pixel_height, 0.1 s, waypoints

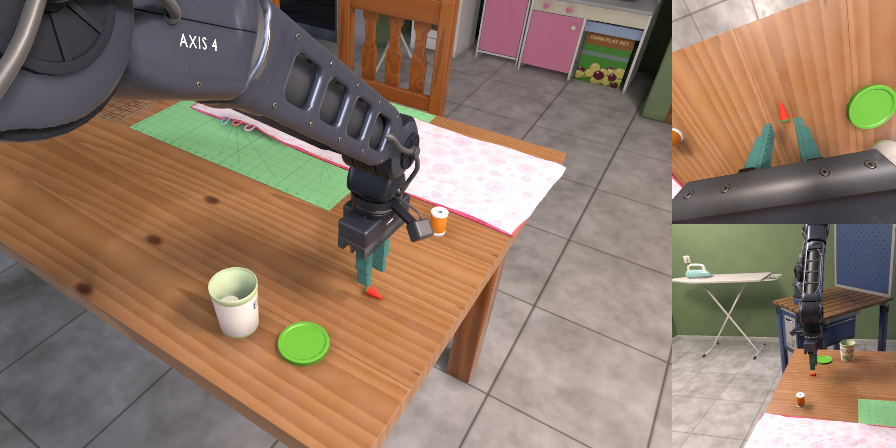R 53 566 586, 0 100 0, -61 0 -79, 29. Camera 620, 0 63 78, 100 0 0

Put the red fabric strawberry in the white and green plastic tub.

R370286016500499500500
